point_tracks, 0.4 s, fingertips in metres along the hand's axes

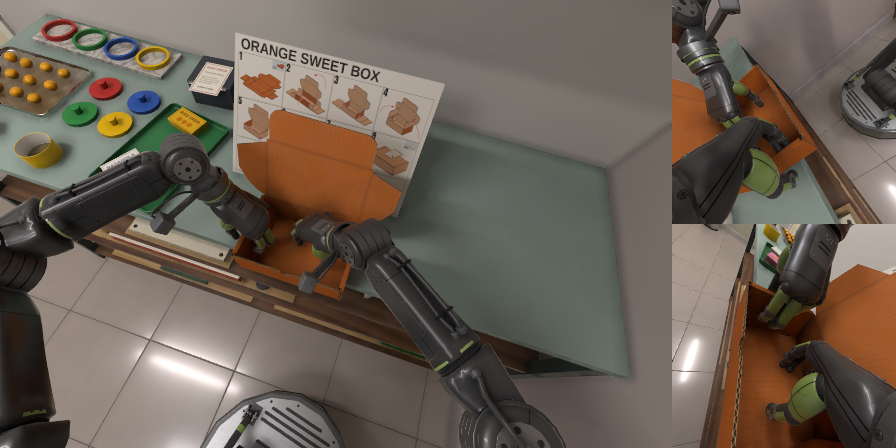R -49 59 680, -6 46 89, -68 -67 30, 56, tips 15 12 125, 24 83 125, 6 83 125, -10 40 66, -21 39 60. L -188 33 657, -23 40 89, -91 -41 -5, 36, tips 15 -24 124, 23 -75 125, 6 -75 125, -10 -40 63, -21 -39 57. Base. Camera 1510, 6 -46 -89
0: (311.9, 225.2, 0.574)
1: (324.1, 262.6, 0.669)
2: (300.8, 238.2, 0.691)
3 thumb: (0.015, 0.012, 0.125)
4 index: (0.024, 0.083, 0.125)
5 middle: (0.006, 0.083, 0.125)
6 ring: (-0.010, 0.040, 0.066)
7 little: (-0.021, 0.039, 0.060)
10: (243.4, 214.0, 0.551)
11: (232.8, 233.1, 0.656)
12: (257.5, 243.9, 0.658)
13 thumb: (0.015, -0.024, 0.124)
14 index: (0.023, -0.075, 0.125)
15 middle: (0.006, -0.075, 0.125)
16 ring: (-0.010, -0.040, 0.063)
17 little: (-0.021, -0.039, 0.057)
base: (0.000, 0.000, 0.000)

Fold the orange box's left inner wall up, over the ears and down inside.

0: (312.6, 227.8, 0.581)
1: (325.8, 265.6, 0.675)
2: (300.6, 239.6, 0.700)
3 thumb: (0.013, 0.007, 0.124)
5 middle: (0.006, 0.085, 0.126)
6 ring: (-0.010, 0.041, 0.066)
10: (243.7, 214.2, 0.552)
11: (233.5, 233.3, 0.657)
12: (255.5, 243.0, 0.660)
13 thumb: (0.015, -0.027, 0.124)
14 index: (0.023, -0.072, 0.125)
15 middle: (0.006, -0.073, 0.125)
16 ring: (-0.010, -0.041, 0.064)
